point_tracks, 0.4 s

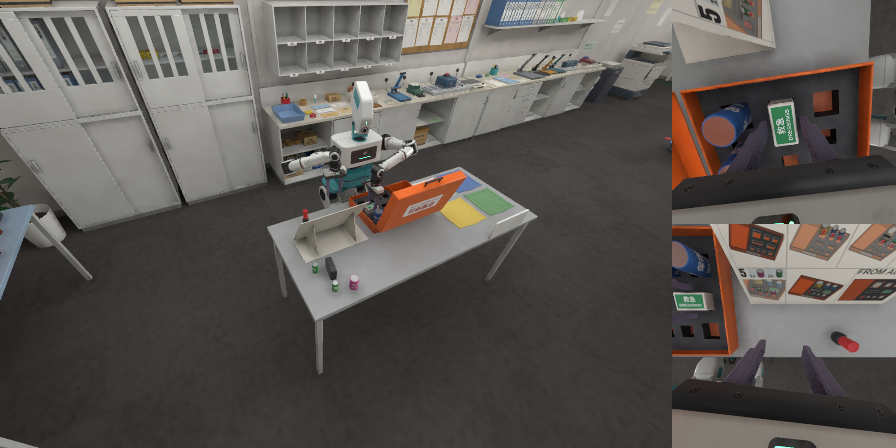R -12 -192 1712, -4 74 68, -94 21 -27, 65. L 237 -123 1833, -3 74 68, -47 -61 64, 58. Base. Camera 1228, 3 -73 -68
0: (333.6, 174.9, 1.631)
1: (339.5, 190.4, 1.723)
2: (326.4, 192.8, 1.700)
10: (373.5, 189.2, 1.752)
11: (368.0, 200.9, 1.858)
12: (374.6, 207.6, 1.809)
base: (0.000, 0.000, 0.000)

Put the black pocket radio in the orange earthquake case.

0: (333.7, 174.8, 1.630)
1: (339.5, 190.3, 1.723)
2: (326.4, 192.7, 1.699)
10: (376.9, 180.7, 1.732)
11: (370.4, 193.2, 1.836)
12: (378.5, 199.3, 1.791)
